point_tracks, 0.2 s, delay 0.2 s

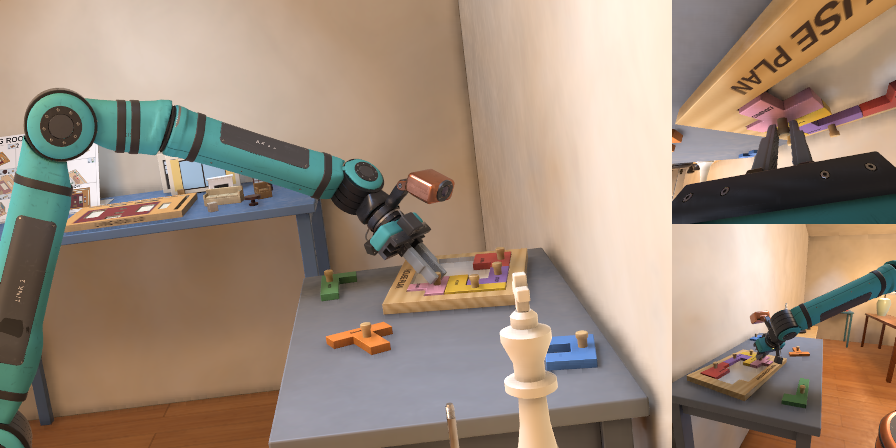R 179 91 1926, 63 72 -29, 62 -24 74, 16. Camera 551, -14 -97 -20
0: (391.0, 225.3, 1.961)
1: (428.1, 275.6, 1.912)
2: (439.2, 270.0, 1.940)

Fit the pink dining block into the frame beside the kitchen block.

0: (391.1, 225.4, 1.961)
1: (425.1, 277.3, 1.905)
2: (442.2, 268.7, 1.946)
